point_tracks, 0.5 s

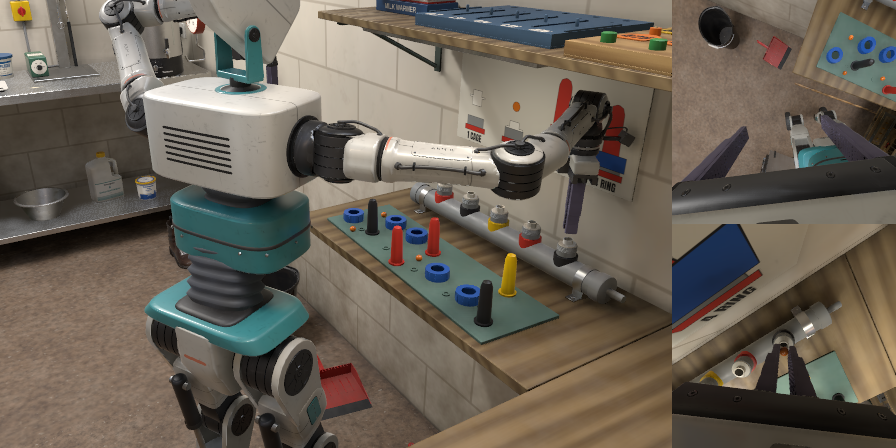R 504 4 1362, 1 91 41, -17 41 -90, 15. L -214 -295 1589, 1 91 42, 85 21 -49, 128. Base. Camera 718, -1 -91 -42
0: (577.7, 171.9, 1.312)
1: (568.1, 221.4, 1.377)
2: (570.7, 228.0, 1.346)
10: (246.5, 56.6, 1.539)
11: (273.4, 109.0, 1.553)
12: (227.4, 101.7, 1.625)
base: (0.000, 0.000, 0.000)

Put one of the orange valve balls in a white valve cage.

0: (576.3, 180.8, 1.320)
1: (566.2, 227.8, 1.393)
2: (569.8, 237.7, 1.348)
